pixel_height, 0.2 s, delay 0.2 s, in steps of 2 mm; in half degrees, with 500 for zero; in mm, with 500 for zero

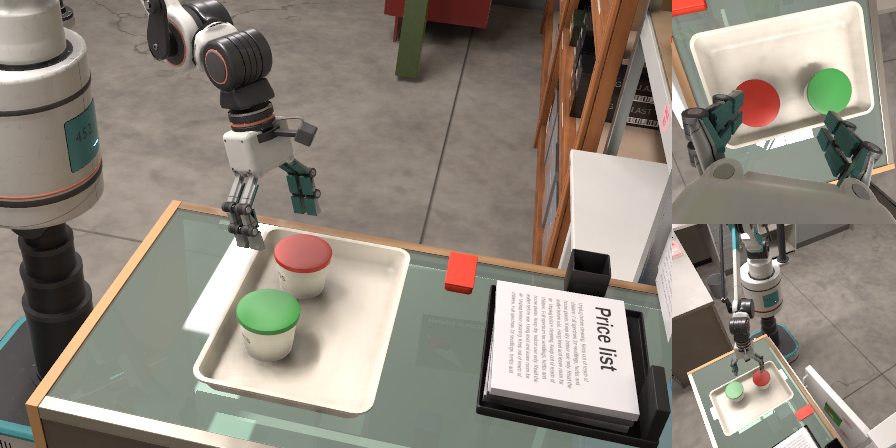R -45 699 969, 25 94 -22, -63 -1 -77, 110. Camera 1771, 3 58 81, 100 -5 0

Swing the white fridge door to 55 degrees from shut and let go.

R303192536501484500500
